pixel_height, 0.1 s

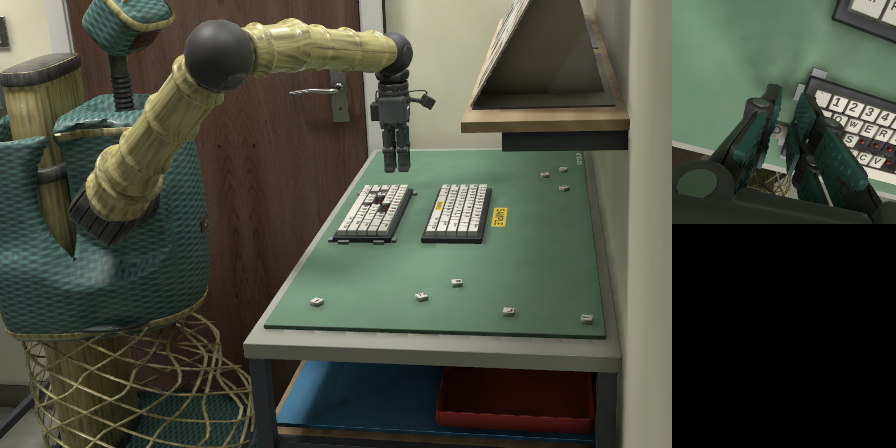R 94 527 1895, 0 100 1, -20 1 -98, 16. Base. Camera 600, -2 33 94, 100 7 0

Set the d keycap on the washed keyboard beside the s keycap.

R391168075499501501494 B500500500
